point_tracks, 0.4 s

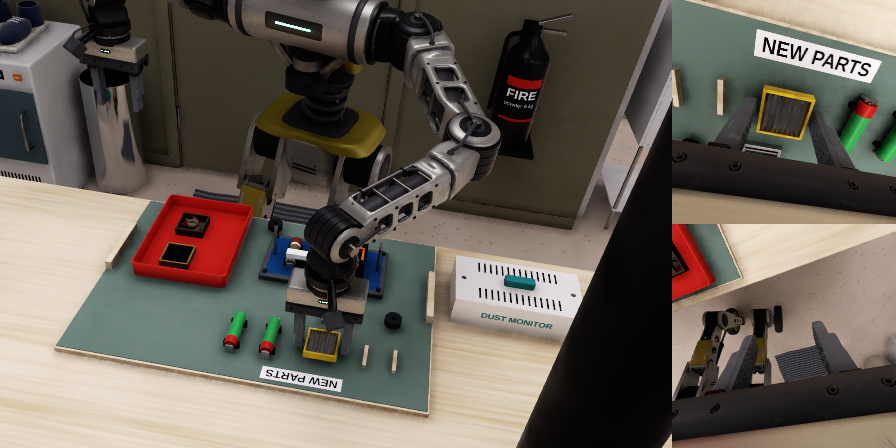R -401 -229 1195, -8 78 61, -97 -21 14, 60. L -20 177 974, -8 78 61, -98 -16 7, 58. Camera 1614, 8 -78 -62
0: (110.6, 37.6, 1.122)
1: (139.1, 103.7, 1.190)
2: (99.3, 95.8, 1.201)
10: (327.5, 282.4, 0.901)
11: (296.2, 335.7, 0.977)
12: (347.0, 344.6, 0.972)

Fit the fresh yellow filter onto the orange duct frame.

0: (110.5, 37.5, 1.122)
1: (139.1, 103.7, 1.190)
2: (99.2, 95.7, 1.201)
10: (327.5, 282.5, 0.901)
11: (300.0, 336.5, 0.977)
12: (343.0, 344.0, 0.972)
